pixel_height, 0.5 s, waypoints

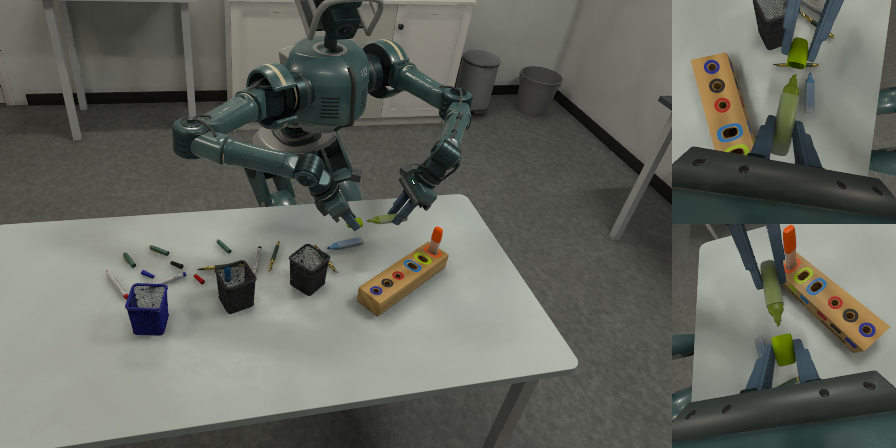R 126 900 1146, 58 80 15, 26 -1 -97, 27. L 238 898 1177, -48 87 -13, -27 0 96, 25. Base. Camera 1045, 6 62 78, 100 -9 0

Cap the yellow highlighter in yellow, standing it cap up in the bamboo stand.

R355220145500501500490 L391216145500499500490 B500500500
